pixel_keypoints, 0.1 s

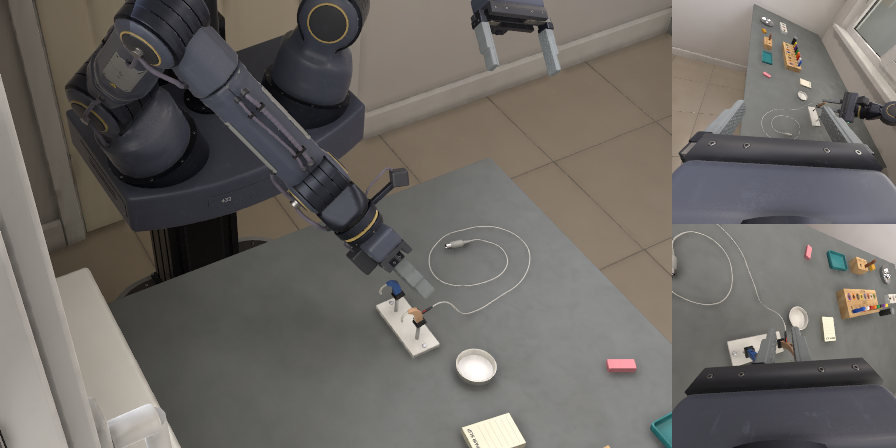R 123 90 1456, 66 67 34, 29 19 -94, 22. L 290 -248 1545, 17 94 -31, -88 0 -48, 110. Camera 1208, 3 -69 -72

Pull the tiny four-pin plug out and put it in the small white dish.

R530523503580600501589609504 L667161500651256500717265500
